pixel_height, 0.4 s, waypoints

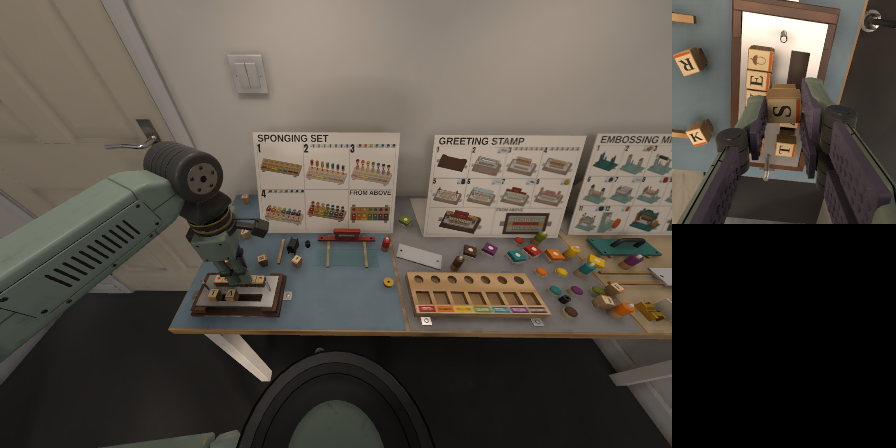R -204 413 262, -1 100 1, 11 1 -99, 23. Base. Head 0 46. Camera 540, 0 72 70, 100 0 0

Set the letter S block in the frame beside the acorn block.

R249284090499514499496 B500500500
